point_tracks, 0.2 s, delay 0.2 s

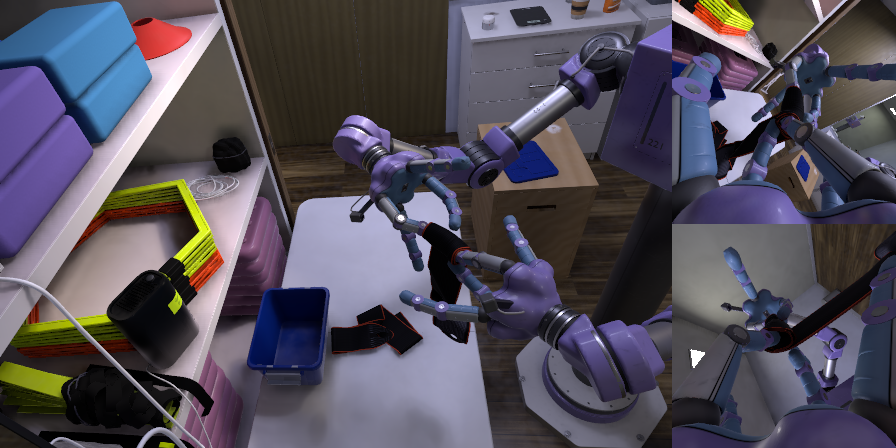R 193 5 809, 56 68 -48, 82 -37 43, 24, tips 0 -22 178, 142 0 161, 0 22 179, -144 0 159. L 212 61 768, -51 -42 75, -28 -74 -61, 0, tips 0 5 182, 115 0 177, 4 -14 183, -123 0 175. Camera 1140, -15 -71 -69
0: (400.2, 184.0, 0.867)
1: (432.9, 230.6, 0.800)
2: (450.5, 221.5, 0.819)
3: (0.000, -0.022, 0.178)
4: (0.142, 0.000, 0.161)
5: (0.000, 0.022, 0.179)
6: (-0.144, 0.000, 0.159)
10: (515.5, 296.5, 0.678)
11: (457.9, 254.4, 0.762)
12: (459.2, 262.5, 0.774)
13: (0.000, 0.005, 0.182)
14: (0.115, 0.000, 0.177)
15: (0.004, -0.014, 0.183)
16: (-0.123, 0.000, 0.175)

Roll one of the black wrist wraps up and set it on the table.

0: (400.2, 184.0, 0.867)
1: (432.8, 230.6, 0.800)
2: (450.6, 221.4, 0.819)
3: (0.000, -0.022, 0.179)
4: (0.146, 0.000, 0.158)
5: (0.000, 0.022, 0.178)
6: (-0.146, 0.000, 0.158)
13: (0.000, -0.006, 0.176)
14: (0.116, 0.000, 0.176)
15: (0.000, 0.006, 0.171)
16: (-0.128, 0.000, 0.171)
